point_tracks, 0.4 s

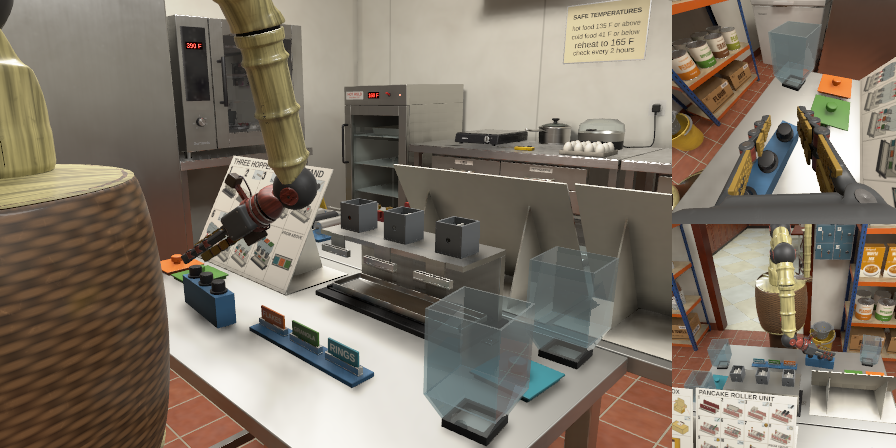R -286 59 1100, -76 46 46, 40 -22 89, 43. Base. Camera 435, -2 -97 -24
0: (236.7, 225.1, 1.044)
1: (188.1, 255.4, 1.072)
2: (207.3, 247.2, 1.128)
base: (0.000, 0.000, 0.000)

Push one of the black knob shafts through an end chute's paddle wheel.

0: (237.3, 235.5, 1.050)
1: (189.8, 265.2, 1.080)
2: (207.6, 256.8, 1.132)
